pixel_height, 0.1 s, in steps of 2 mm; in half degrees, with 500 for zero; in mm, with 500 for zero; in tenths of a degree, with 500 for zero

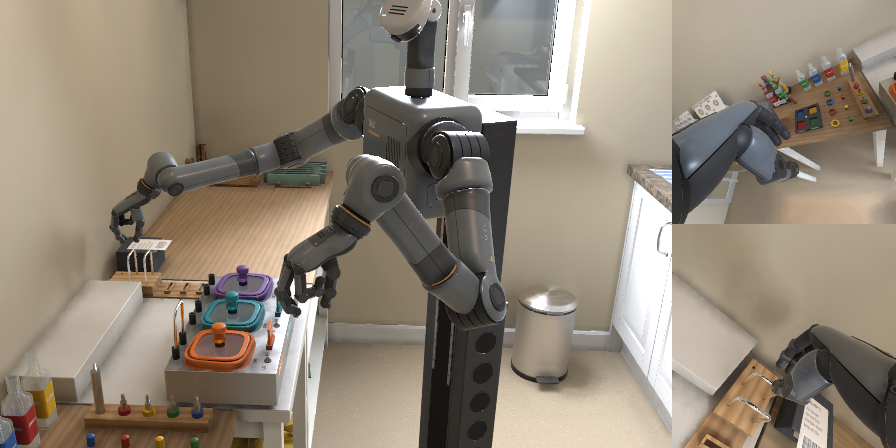R -560 744 1793, 0 100 0, -100 0 -1, 18, tips 17 29 124, 25 64 125, 6 64 125, -13 41 67. L -38 527 1007, 0 100 1, 93 0 36, 36, tips 17 -20 124, 26 -73 124, 6 -73 124, -13 -40 67. Base. Camera 1767, 0 36 93, 100 -1 0

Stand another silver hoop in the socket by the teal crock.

R129239508500499500501t500500500i500500500m500500500r500500500 L309301620500500500501t500500500i500500500m500499500r500500500 B500500500
